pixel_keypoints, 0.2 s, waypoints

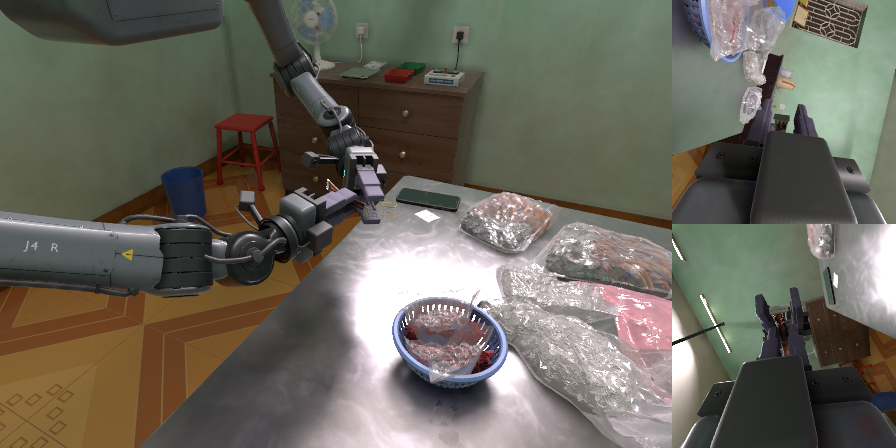R 14 -35 676, 67 -39 63, -8 81 59, 15. L 58 -28 671, 17 59 -79, 8 -81 -59, 34. Base. Camera 526, -1 -85 -52

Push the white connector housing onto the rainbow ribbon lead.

R454511500509459506508474493 L525420495537455491533496492 B500500500
